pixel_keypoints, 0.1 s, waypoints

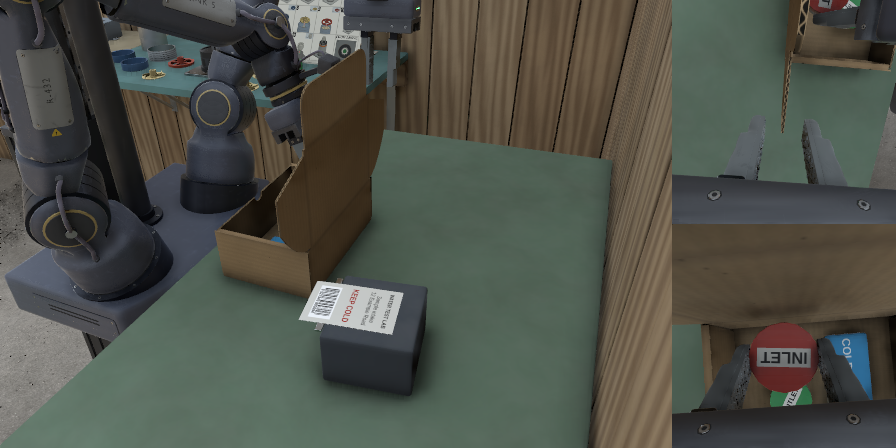R -14 -87 862, 43 84 33, -41 51 -76, 52. L 71 -237 887, 0 89 46, -91 -19 38, 30. Base. Camera 525, -4 -84 -54

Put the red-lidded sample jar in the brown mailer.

R458340519500428516482455522 L545162499529278499557282500 B500500500
